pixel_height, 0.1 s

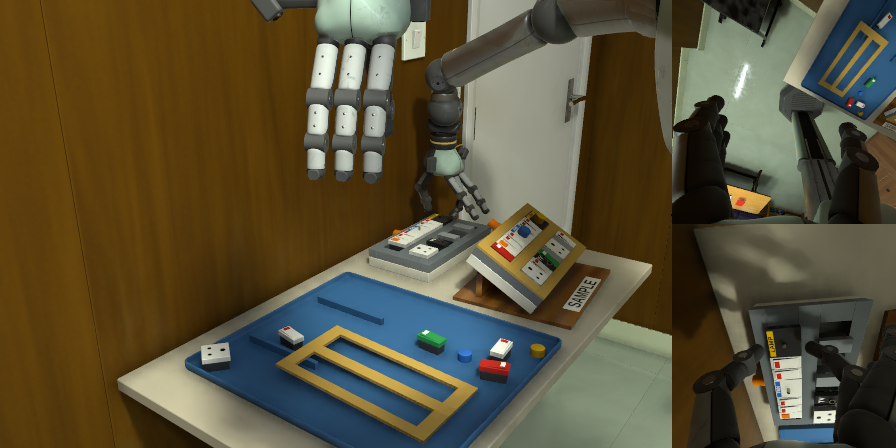R 231 524 1481, -1 100 0, 78 0 -63, 48, tips 0 -33 145, 23 102 129, 0 32 146, -23 101 131. L 23 141 584, 0 100 0, 28 0 96, 126, tips 0 76 145, 23 -74 147, 0 -74 147, -23 -74 147. Base. Camera 598, -1 35 94, 100 2 0

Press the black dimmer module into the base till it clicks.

R440208073500500500501t500500500i500501499m500500500r500501499 L365138457500500500500 B500500500
